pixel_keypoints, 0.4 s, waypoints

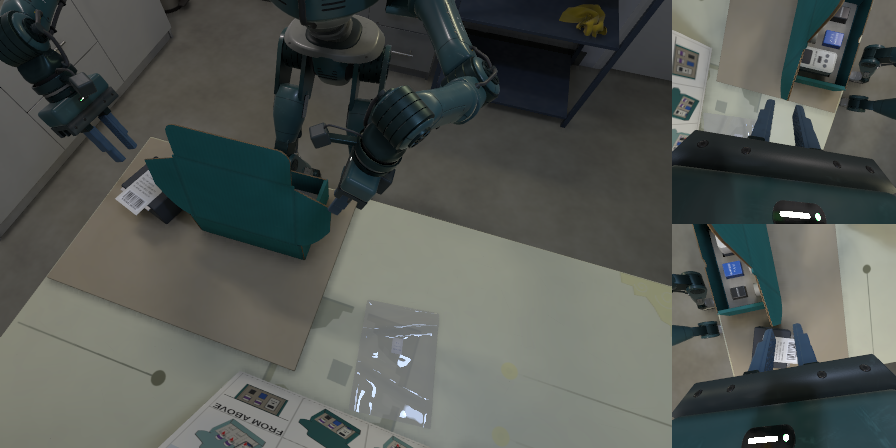R -398 -140 683, 34 63 70, -29 78 -56, 26. L 5 -42 629, -38 44 82, 28 -79 55, 27. Base. Camera 810, -1 -46 -89

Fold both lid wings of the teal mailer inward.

R243295515300371512285394510 L529401513503449510495478509 B500500500
